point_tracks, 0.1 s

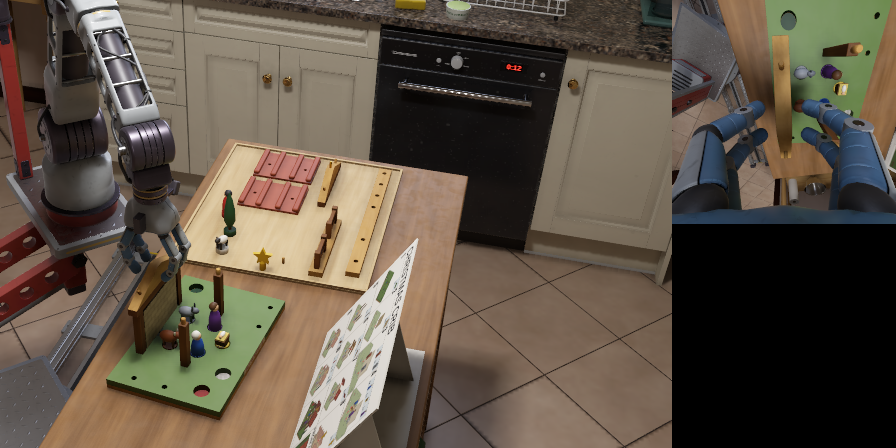R -328 74 1729, -5 82 57, 94 23 -25, 40, tips 18 -28 146, 18 28 146, -18 28 146, -18 -28 146. Base. Camera 1253, 5 -81 -58
0: (150.7, 209.1, 1.660)
1: (140.0, 259.6, 1.736)
2: (169.5, 267.6, 1.721)
3: (0.018, -0.028, 0.146)
4: (0.018, 0.028, 0.146)
5: (-0.018, 0.028, 0.146)
6: (-0.018, -0.028, 0.146)
base: (0.000, 0.000, 0.000)

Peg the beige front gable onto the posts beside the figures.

0: (163.8, 192.9, 1.678)
1: (152.1, 243.5, 1.754)
2: (182.3, 251.5, 1.739)
3: (0.018, -0.029, 0.146)
4: (0.018, 0.029, 0.146)
5: (-0.018, 0.029, 0.146)
6: (-0.018, -0.030, 0.146)
